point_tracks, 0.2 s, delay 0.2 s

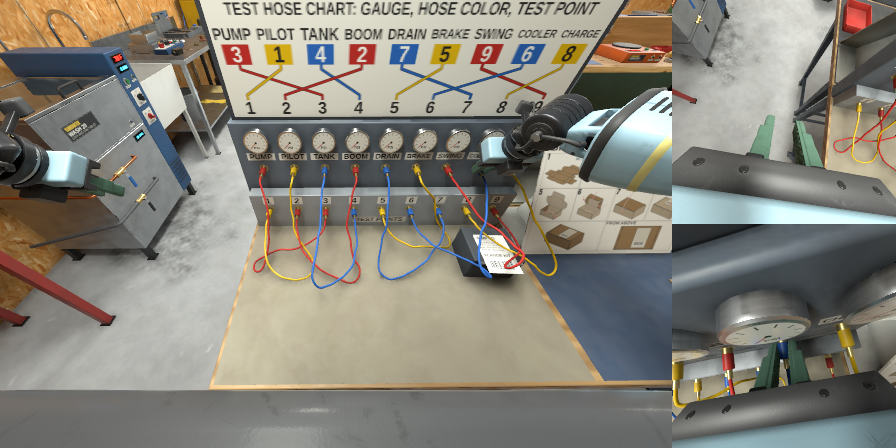R 371 -140 615, -1 15 99, 100 -1 1, 13. L -439 -65 461, -1 15 99, 100 1 0, 27. Base. Head 0 47. Camera 551, 0 -68 -73
0: (515.0, 146.4, 0.496)
1: (473.4, 168.3, 0.615)
2: (486.4, 168.2, 0.615)
10: (27.3, 164.7, 0.342)
11: (118.4, 189.0, 0.461)
12: (93.9, 188.8, 0.461)
base: (0.000, 0.000, 0.000)
head: (0.001, 0.819)

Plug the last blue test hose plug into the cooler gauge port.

0: (514.7, 146.5, 0.497)
1: (470.7, 168.6, 0.615)
2: (488.7, 168.5, 0.616)
10: (27.2, 164.6, 0.342)
11: (118.3, 189.1, 0.461)
12: (93.9, 188.8, 0.461)
head: (0.000, 0.818)
